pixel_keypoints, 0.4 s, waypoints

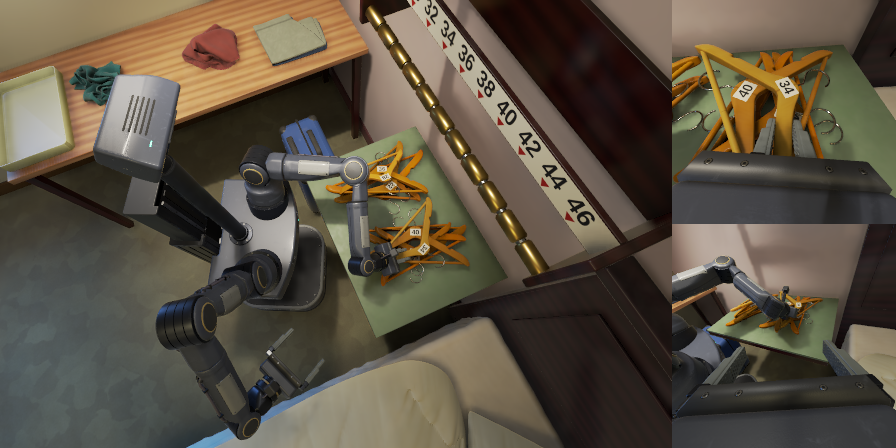R -88 349 888, 62 -55 56, 74 64 -20, 110. L 258 116 1190, 78 -10 61, 29 93 -21, 24. Base. Camera 1966, -4 -32 -95

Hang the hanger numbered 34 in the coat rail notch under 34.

R442719497459650496484680496 L544546459569544461567536457 B500500500
